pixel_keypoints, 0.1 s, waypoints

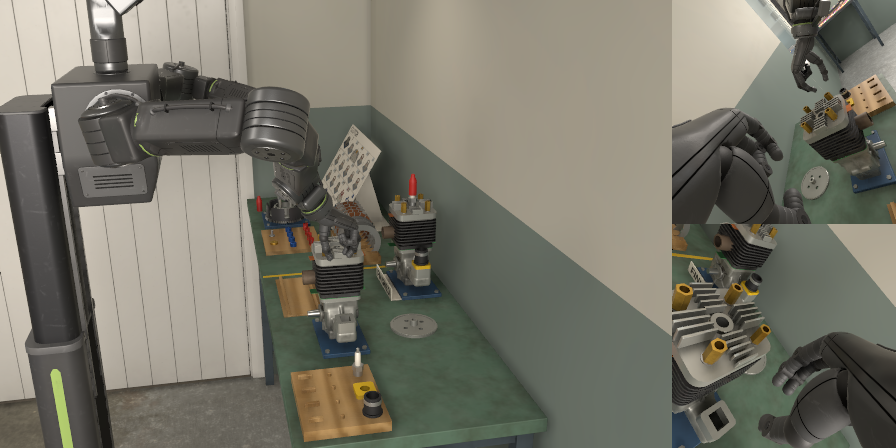R 5 60 1421, 3 94 35, 85 -21 48, 27, tips 13 20 104, 20 60 105, 5 60 106, -8 34 55, -18 33 50. L -75 -114 1693, 18 98 7, -50 3 86, 18, tips 14 -18 90, 14 -60 91, 5 -36 62, -8 -34 55, -18 -32 50. Base. Camera 776, -2 -94 -34

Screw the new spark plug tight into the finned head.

R506485470499577465515563477t500497500i500502500m500501500r500500501l500499500 L459357500464430502473428498t500500500i500501500m500500500r500500500l501500500 B500500500
